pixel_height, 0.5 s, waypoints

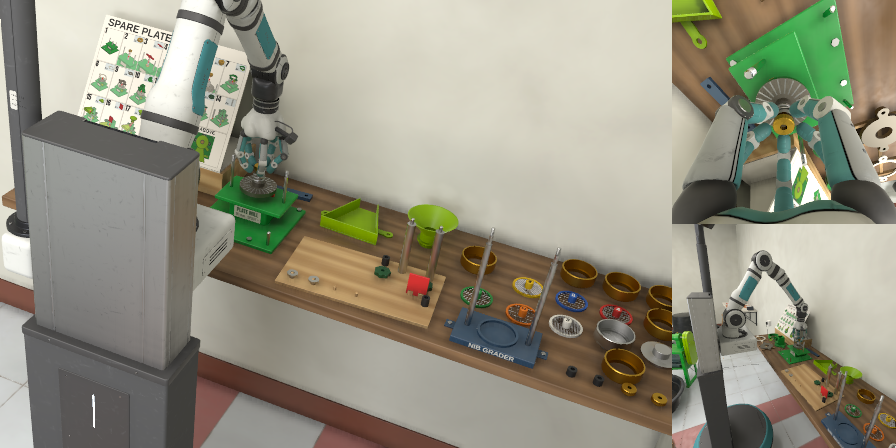R -54 978 1771, 0 100 0, -98 0 18, 33, tips 0 -25 147, 24 -8 147, 15 20 147, -14 20 147, -23 -8 146. Base. Camera 1119, 7 53 84, 99 -13 0

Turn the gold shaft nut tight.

R259164142500380500490t500505500i495502500m497496500r503496500l504502500 B500500500
